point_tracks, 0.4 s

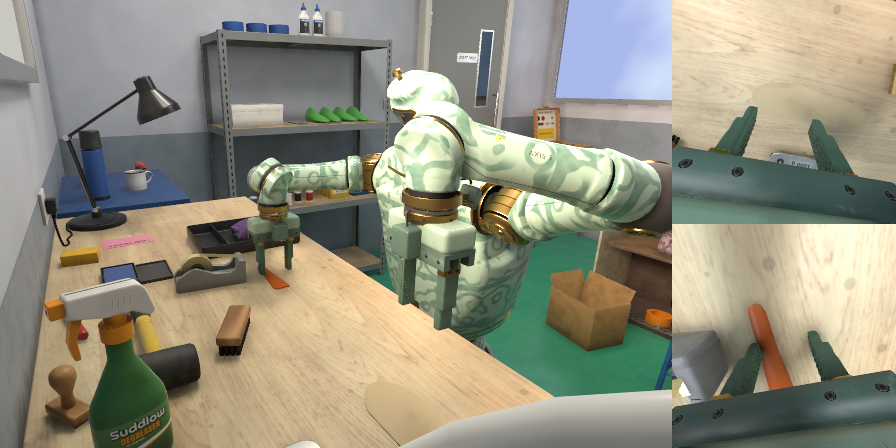R -143 100 1034, -1 96 29, 86 -14 50, 56. L 113 106 566, 0 95 30, 47 27 -84, 62. Base. Camera 1319, 0 -95 -30
0: (272.6, 216.3, 1.000)
1: (259.0, 268.5, 1.015)
2: (288.8, 262.4, 1.053)
10: (429.1, 215.9, 0.529)
11: (444.3, 319.7, 0.531)
12: (403.4, 292.5, 0.600)
base: (0.000, 0.000, 0.000)

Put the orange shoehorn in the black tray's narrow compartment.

0: (269.5, 211.7, 0.972)
1: (257.1, 265.3, 0.990)
2: (286.1, 259.1, 1.026)
10: (428.7, 215.9, 0.529)
11: (444.0, 319.8, 0.531)
12: (403.1, 292.5, 0.600)
